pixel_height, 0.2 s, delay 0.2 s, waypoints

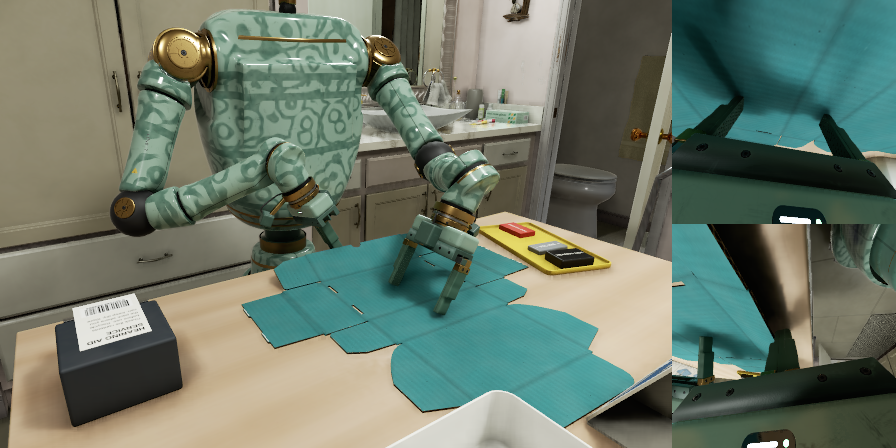R 1 343 844, 50 86 6, -50 23 84, 0. L 137 354 673, -41 88 -24, 51 0 -86, 107. Base. Camera 372, 0 33 94, 100 0 0

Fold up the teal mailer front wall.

R340241045513500506501 L416296008501500500501 B500501500
